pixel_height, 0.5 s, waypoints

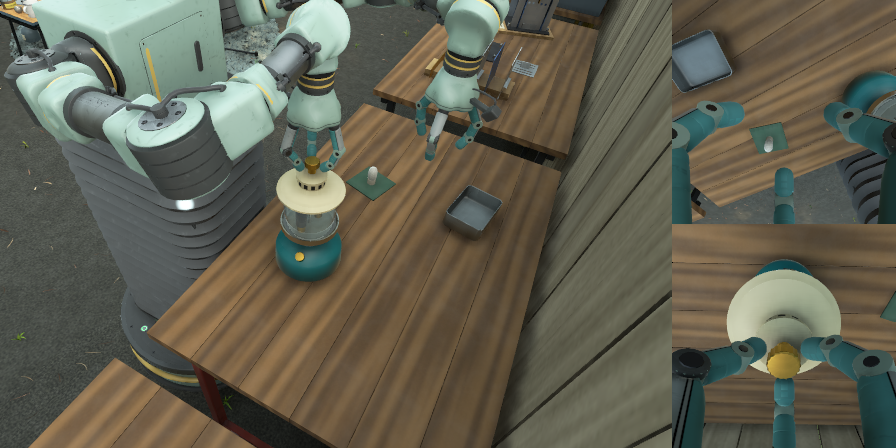R -7 506 626, 0 100 0, 84 0 55, 34, tips 0 -25 146, 21 12 147, -21 13 147. L 234 488 682, 0 100 0, -46 0 -89, 73, tips 0 44 146, 39 -22 146, -39 -22 147. Base. Camera 790, 5 73 68, 100 -7 0

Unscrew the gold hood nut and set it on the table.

R311159285500477500476t500509500i493496500m507496500 L437141302500500500501t500500500i501500500m500500500 B500500500
